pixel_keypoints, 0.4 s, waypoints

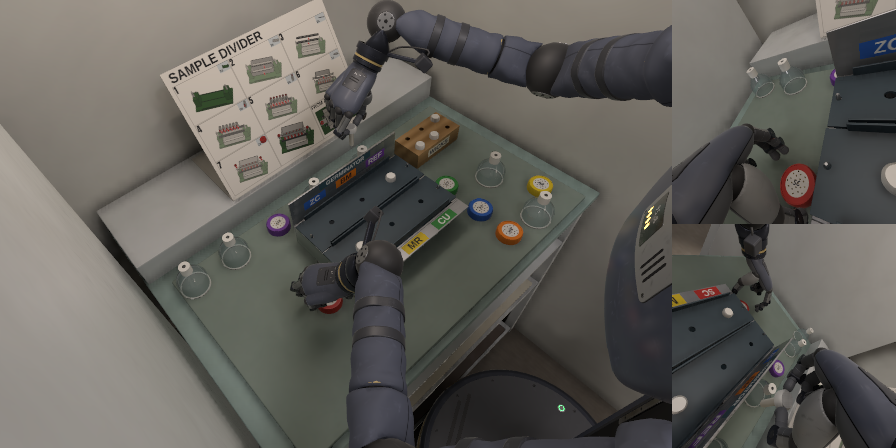R 28 -196 935, -7 52 85, -60 66 -45, 10, tips 18 28 106, 18 63 107, 7 44 66, -10 41 60, -21 40 54. L -18 135 877, 8 49 87, 99 8 -14, 68, tips 15 -5 124, 24 -88 125, 6 -88 125, -10 -40 66, -21 -39 60. Base. Camera 836, -6 -60 -80

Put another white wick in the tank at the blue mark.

R498365446495421451489433452t500501499i500497499m500500500r500500500l500500500 L483563500511603500471596499t500500500i500500500m500500499r500500500l500500500 B500500500
